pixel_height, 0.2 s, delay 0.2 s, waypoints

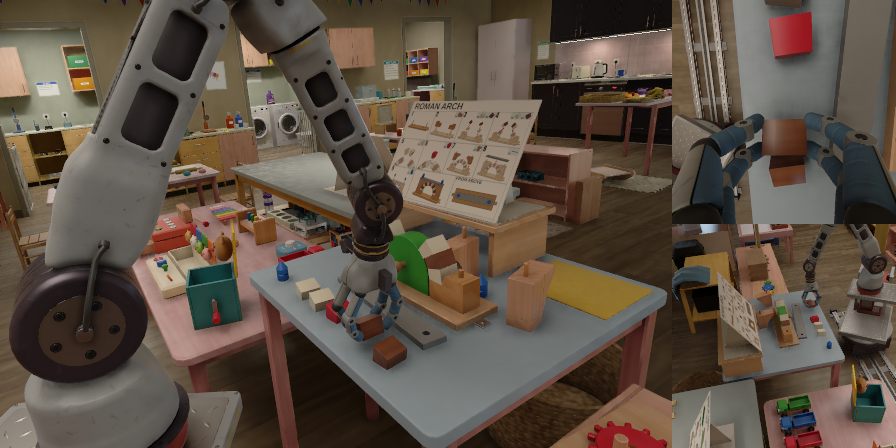R 20 423 701, -10 98 17, 86 0 51, 42, tips 18 -28 146, 18 30 146, -18 29 146, -18 -29 146. Base. Camera 472, -3 31 95, 100 9 0

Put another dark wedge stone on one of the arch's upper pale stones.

R388270118472499484486t500513496i500479494m500480494r500519494 B500500500
